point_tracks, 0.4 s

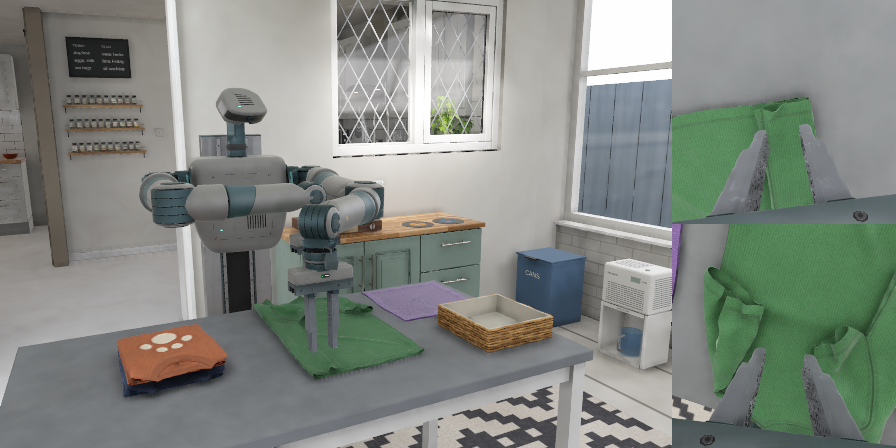R -40 177 1444, 11 97 23, -83 21 -51, 40. L -28 251 1124, 3 99 16, -90 9 -42, 34. Base. Camera 517, -1 -98 -19
0: (314.9, 246.0, 1.417)
1: (329.4, 285.5, 1.460)
2: (310.5, 291.7, 1.429)
10: (320.1, 287.1, 1.105)
11: (309.9, 344.8, 1.113)
12: (333.4, 340.0, 1.136)
base: (0.000, 0.000, 0.000)

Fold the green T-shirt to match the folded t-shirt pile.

0: (324.1, 244.0, 1.423)
1: (337.5, 284.1, 1.464)
2: (318.2, 289.3, 1.435)
10: (359.7, 270.4, 1.134)
11: (349.1, 326.4, 1.143)
12: (371.2, 322.2, 1.166)
